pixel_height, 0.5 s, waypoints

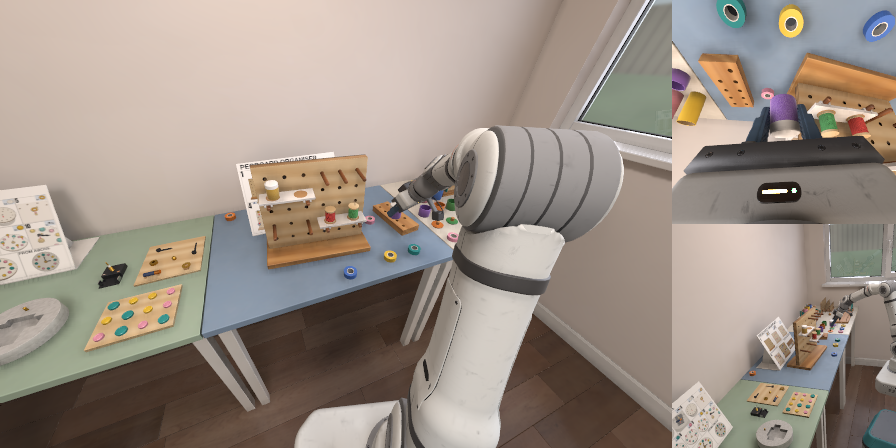R 203 418 633, -27 83 49, -83 5 -56, 38. Base. Head -5 37. Camera 614, 0 60 80, 100 0 0

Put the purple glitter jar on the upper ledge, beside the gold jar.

R348194291501506502491 B500500500
